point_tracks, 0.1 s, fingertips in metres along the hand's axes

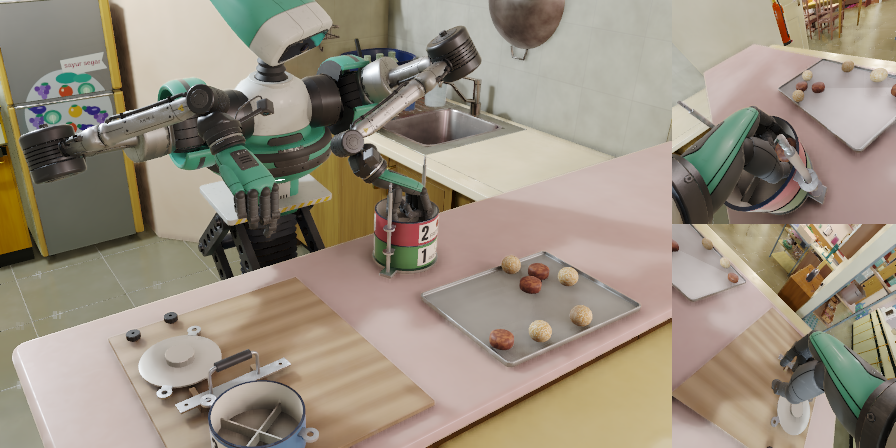R -127 3 1103, 0 89 46, 67 34 -66, 13, tips 15 27 124, 15 66 125, 6 43 74, -10 40 66, -22 39 60. L 157 12 1337, 16 97 18, -96 19 -18, 23, tips 15 -20 124, 15 -73 126, 7 -44 71, -10 -40 63, -21 -39 57. Base. Camera 701, -1 -89 -45
0: (255.3, 158.0, 1.048)
1: (253.7, 221.5, 1.114)
2: (265.2, 228.0, 1.092)
3 thumb: (0.015, 0.027, 0.124)
4 index: (0.015, 0.066, 0.125)
5 middle: (0.006, 0.043, 0.074)
6 ring: (-0.010, 0.040, 0.066)
7 little: (-0.022, 0.039, 0.060)
10: (403.6, 170.9, 1.315)
11: (402.2, 230.9, 1.333)
12: (422.0, 226.8, 1.341)
13 thumb: (0.015, -0.020, 0.124)
14 index: (0.015, -0.073, 0.126)
15 middle: (0.007, -0.044, 0.071)
16 ring: (-0.010, -0.040, 0.063)
17 little: (-0.021, -0.039, 0.057)
base: (0.000, 0.000, 0.000)

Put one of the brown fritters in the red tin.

0: (255.3, 158.0, 1.048)
1: (253.7, 221.5, 1.114)
2: (265.1, 228.0, 1.092)
5 middle: (0.006, 0.043, 0.075)
7 little: (-0.021, 0.039, 0.060)
10: (403.6, 170.9, 1.315)
11: (401.4, 231.0, 1.332)
12: (422.7, 226.6, 1.341)
13 thumb: (0.015, -0.017, 0.124)
14 index: (0.015, -0.074, 0.125)
